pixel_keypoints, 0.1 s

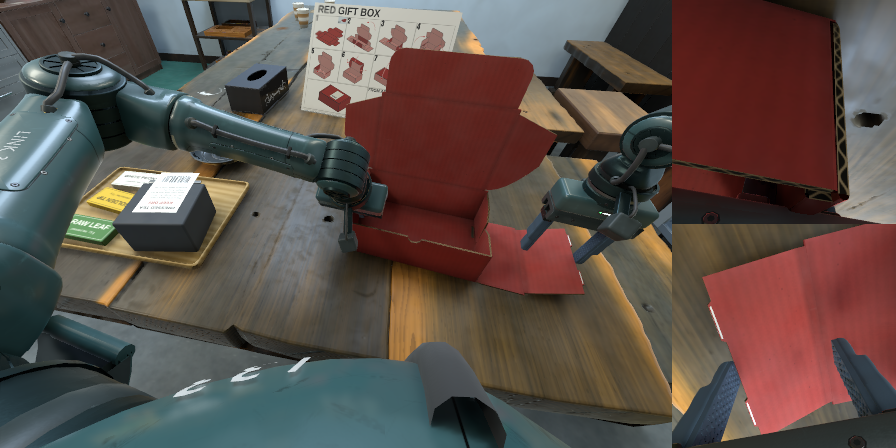R 366 41 467, -3 67 74, -95 -26 19, 72. L 44 -27 560, 17 21 96, -95 -23 21, 10. Base. Head 18 47. Camera 412, 0 -69 -73

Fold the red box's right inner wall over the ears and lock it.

R762437484736532489680511485 L513466535515486528526490531 B500500500
